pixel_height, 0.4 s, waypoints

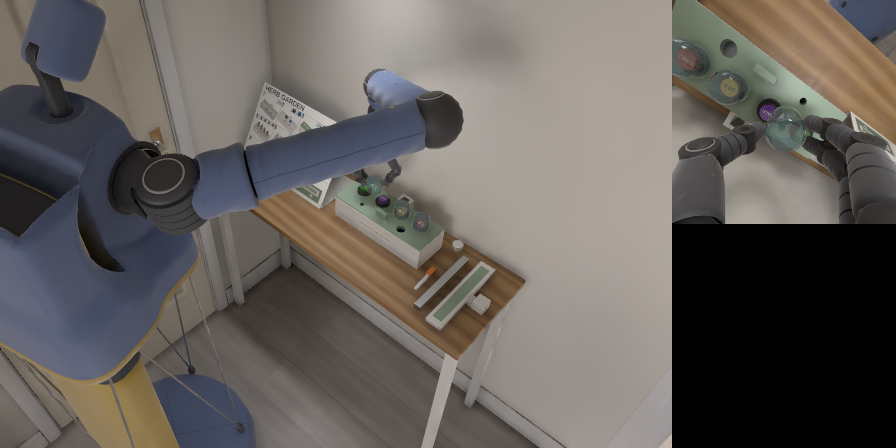R 132 1256 1411, 0 100 1, -98 -1 20, 47, tips 0 -35 176, 15 35 178, -15 35 178. Base. Camera 1441, 0 72 69, 100 0 0

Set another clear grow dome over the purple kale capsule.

R384184170500503499485t500507499i500494499m500495499 B500500500
